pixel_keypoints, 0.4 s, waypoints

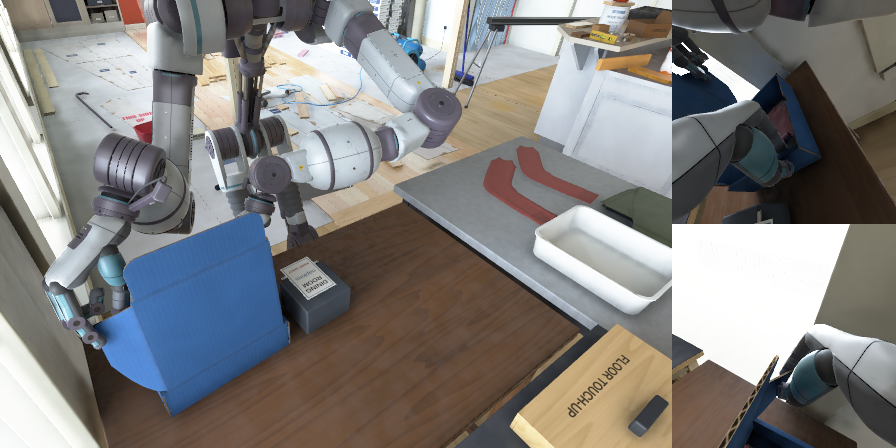R -342 158 609, 19 93 31, -71 35 -61, 0, tips 20 45 153, 24 77 156, 8 54 92. L -204 132 918, 15 87 47, 69 -43 58, 0, tips 22 -41 153, 25 -66 154, 9 -56 79. Base. Camera 736, 3 -79 -61

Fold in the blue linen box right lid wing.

R233564463280658486259678470t501490500i499505499m500500501 L396520503414584503406590503t503490498i502510497m500500500 B500500500
